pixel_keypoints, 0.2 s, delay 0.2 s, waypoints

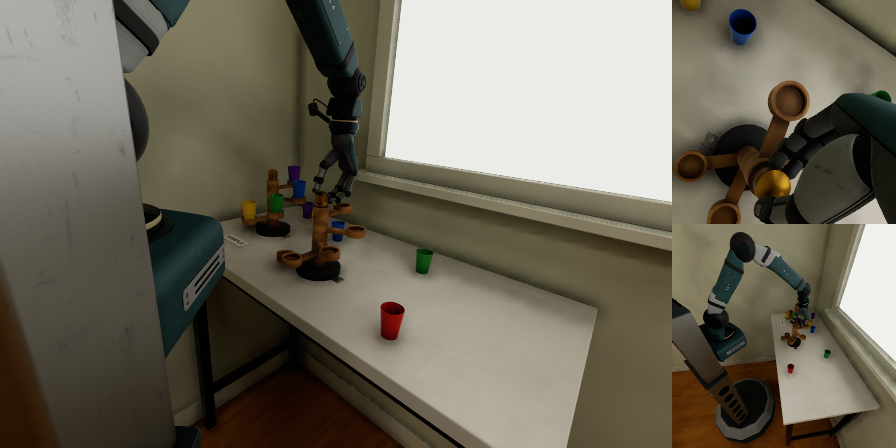R -28 -72 726, -56 83 -4, 64 46 61, 26, tips 13 26 124, 21 66 125, 4 68 126. Base. Camera 367, 6 -94 -33

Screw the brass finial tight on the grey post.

R522392449482446512492459483t502507499i500498500m500497499 B500500500
